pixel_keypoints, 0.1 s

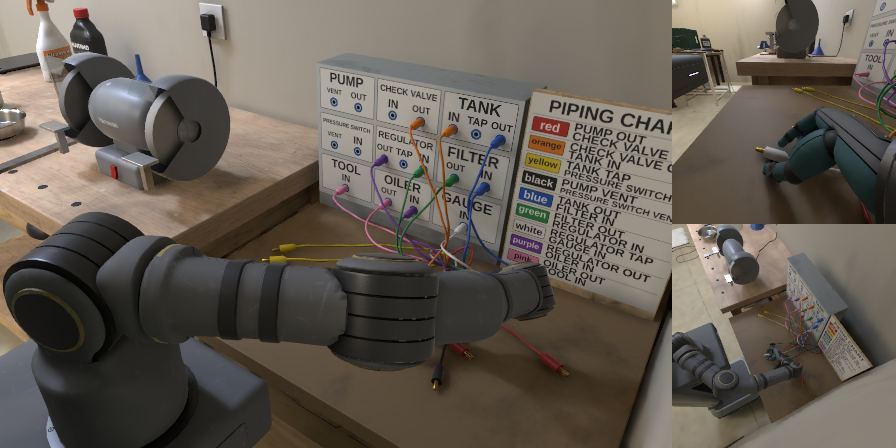R 62 166 771, -65 75 12, -48 -53 70, 16, tips 13 19 105, 12 59 106, 6 36 62. Base. Camera 550, -1 -86 -51

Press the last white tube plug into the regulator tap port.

R595583502547689500533661504t500500500i500500500m500500500 B500500500
